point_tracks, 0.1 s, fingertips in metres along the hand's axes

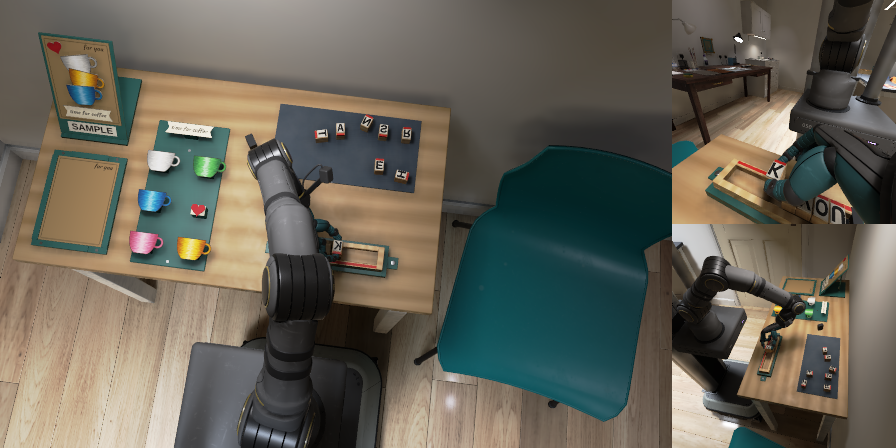R 0 44 1216, 62 27 74, -13 96 -24, 12, tips 13 22 104, 13 55 105, 6 38 53. Base. Camera 2068, 1 -25 -97
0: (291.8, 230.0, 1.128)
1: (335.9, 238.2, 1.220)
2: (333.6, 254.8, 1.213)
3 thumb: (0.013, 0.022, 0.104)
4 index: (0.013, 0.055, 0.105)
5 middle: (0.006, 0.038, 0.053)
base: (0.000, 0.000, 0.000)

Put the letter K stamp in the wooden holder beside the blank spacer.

0: (291.8, 232.3, 1.138)
1: (335.1, 243.0, 1.228)
2: (333.8, 253.3, 1.224)
3 thumb: (0.014, 0.034, 0.100)
4 index: (0.015, 0.043, 0.101)
